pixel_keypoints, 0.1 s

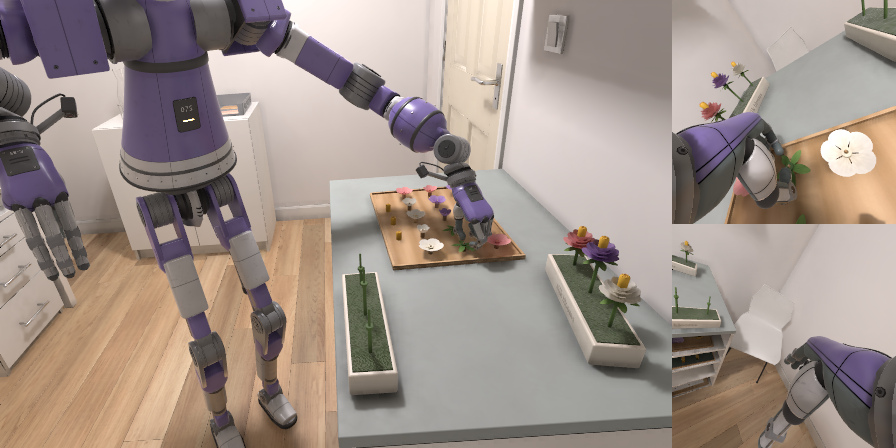R -359 29 566, 6 88 47, 61 34 -72, 96, tips 15 -12 123, 21 106 124, 4 106 125, -13 107 122. L 306 47 972, 7 88 47, -36 -42 83, 11, tips 17 -29 106, 18 -66 108, 6 -43 74, -10 -40 66. Base. Camera 542, -6 -88 -47

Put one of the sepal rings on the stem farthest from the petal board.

R199405500 L634461504627528501633535507t500500500i499500499m500500500r500500500 B500500500
